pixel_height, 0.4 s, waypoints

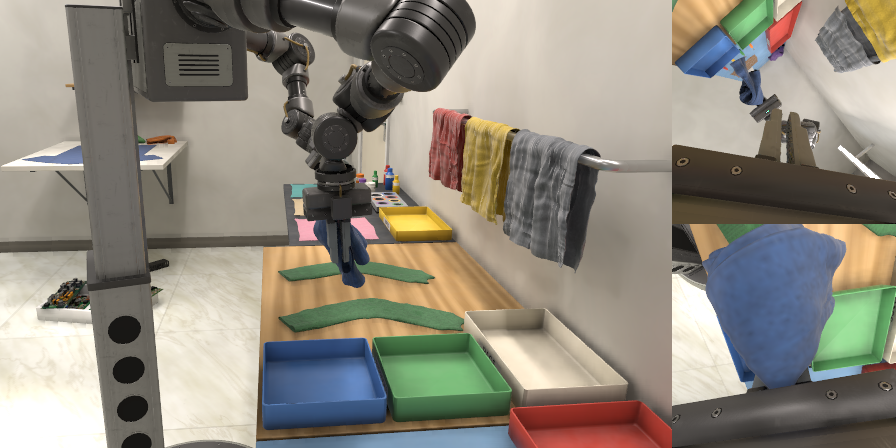R 10 325 933, 6 100 2, 98 -6 20, 8. L 14 231 1298, 35 18 -92, 61 -79 7, 8. Base. Camera 537, 0 28 96, 100 -1 0

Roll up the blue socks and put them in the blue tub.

R324278190498503484497 L340164307500500500501 B500500500
